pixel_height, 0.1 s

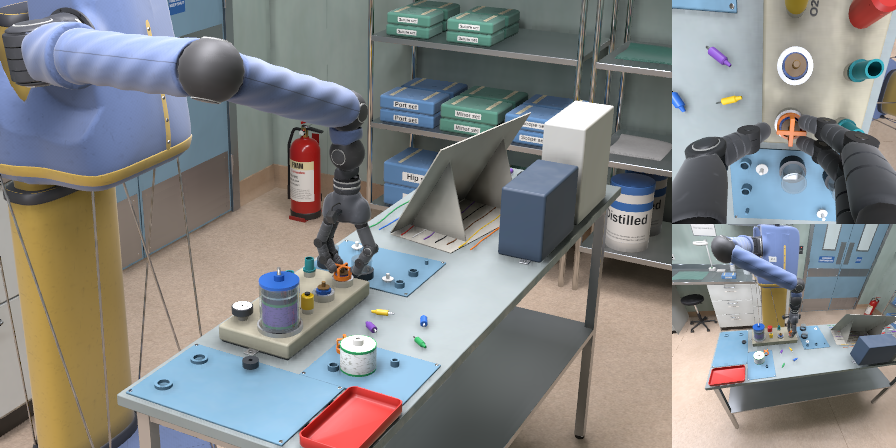R 21 1000 2192, 0 100 0, -87 0 50, 34, tips 0 -29 177, 15 28 178, -15 28 178. Base. Camera 1052, 0 38 92, 100 0 0

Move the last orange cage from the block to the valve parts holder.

R345263052500500500496t500504500i500495500m500497500 B500500500
